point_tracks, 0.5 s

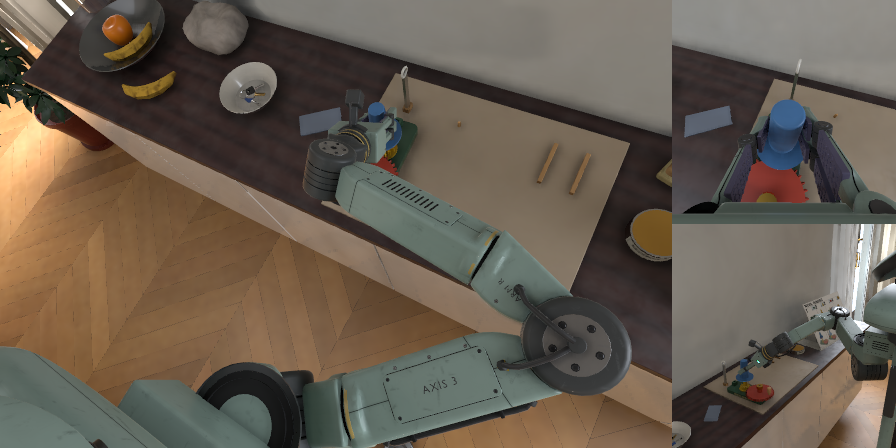R 80 -195 795, 37 -48 80, 93 13 -35, 36. Base. Camera 816, -21 -34 -92
0: (356.7, 140.5, 0.699)
1: (363.1, 119.1, 0.805)
2: (391.8, 120.6, 0.785)
base: (0.000, 0.000, 0.000)

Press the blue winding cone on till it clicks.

0: (357.1, 141.7, 0.703)
1: (358.4, 119.9, 0.811)
2: (397.3, 121.9, 0.785)
